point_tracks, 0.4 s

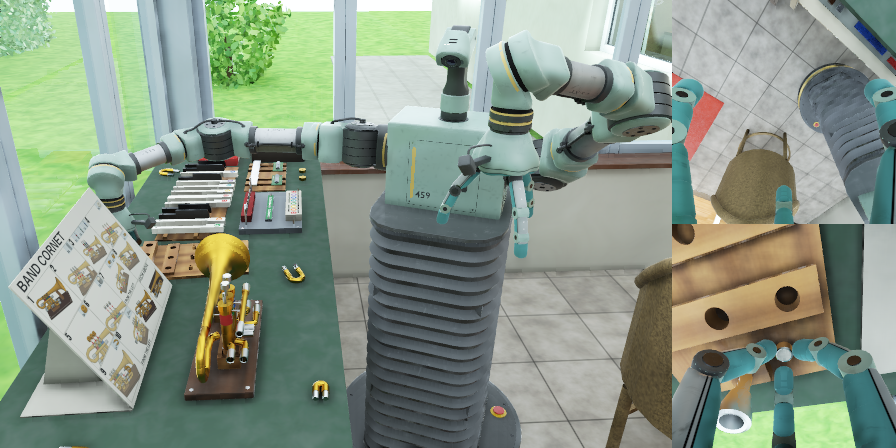R -535 97 1444, 0 90 43, -60 34 -72, 19, tips 0 -16 147, 15 9 147, -16 9 146. L 246 0 881, 0 90 43, -94 -15 31, 142, tips 0 82 147, 71 -41 147, -71 -41 147. Base. Camera 735, 0 -90 -43
0: (113.9, 218.2, 1.393)
1: (128.5, 258.6, 1.458)
2: (115.1, 264.6, 1.430)
3: (0.000, -0.016, 0.147)
4: (0.015, 0.009, 0.147)
5: (-0.016, 0.009, 0.146)
10: (505.5, 147.8, 0.830)
11: (442.8, 215.3, 0.907)
12: (551.3, 231.2, 0.856)
13: (0.000, 0.082, 0.147)
14: (0.071, -0.041, 0.147)
15: (-0.071, -0.041, 0.147)
base: (0.000, 0.000, 0.000)

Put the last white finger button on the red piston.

0: (114.3, 220.4, 1.395)
1: (125.6, 262.1, 1.454)
2: (118.6, 265.2, 1.439)
3: (0.000, -0.010, 0.145)
4: (0.010, 0.006, 0.145)
5: (-0.011, 0.006, 0.145)
10: (505.8, 147.7, 0.830)
11: (442.9, 215.1, 0.907)
12: (551.5, 231.1, 0.856)
